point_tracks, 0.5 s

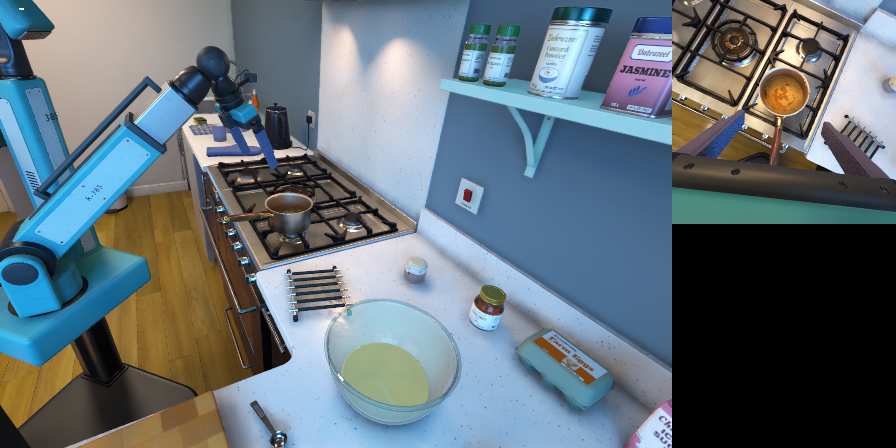R -222 -193 976, 23 66 71, 70 39 -59, 128. Camera 627, 6 -87 -50
0: (239.9, 119.2, 0.891)
1: (243.8, 149.1, 1.020)
2: (273.2, 163.3, 0.933)

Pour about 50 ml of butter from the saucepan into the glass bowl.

0: (241.3, 136.5, 0.914)
1: (244.9, 163.6, 1.043)
2: (273.7, 178.8, 0.956)
